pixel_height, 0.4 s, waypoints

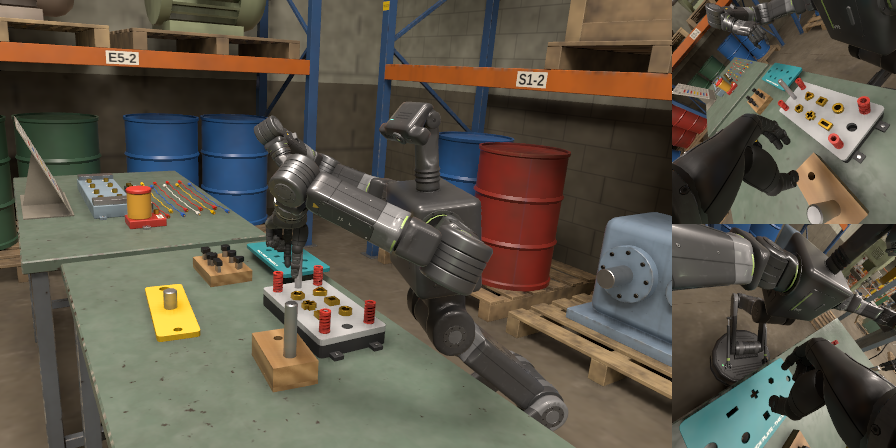R -92 383 1617, 0 100 0, 85 0 -53, 27, tips 15 17 124, 16 76 126, 6 43 74, -10 40 66, -21 39 60. L -65 382 1039, -1 100 1, 17 1 -98, 41, tips 15 -19 124, 24 -75 126, 6 -75 125, -10 -41 66, -21 -40 59. Base. Camera 589, 1 27 96, 100 -5 0

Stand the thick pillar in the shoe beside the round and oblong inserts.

R298198206500500500499t500500500i500500500m500500500r500500500l500500499 L290291182499501499501t500501500i500500500m500500500r500500500l500500500 B500500499
